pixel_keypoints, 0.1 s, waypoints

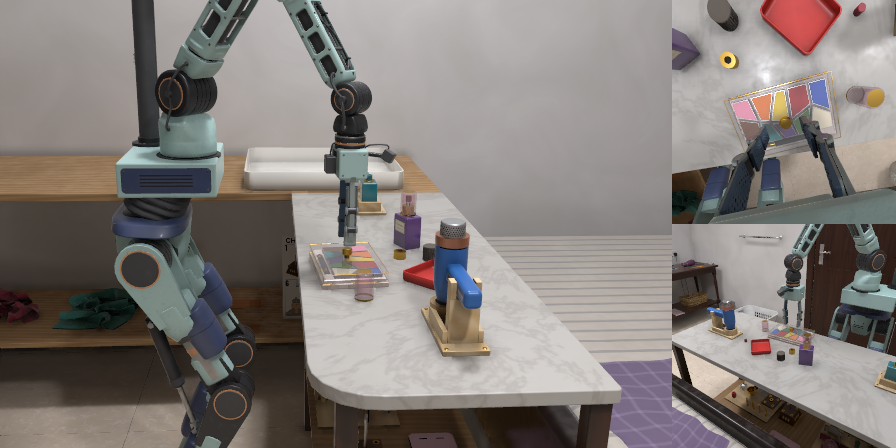R 24 16 1561, -3 96 27, 17 27 -95, 56. Base. Camera 537, 2 -96 -28

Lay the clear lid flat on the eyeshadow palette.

R508413500503490499510503499 B500501500
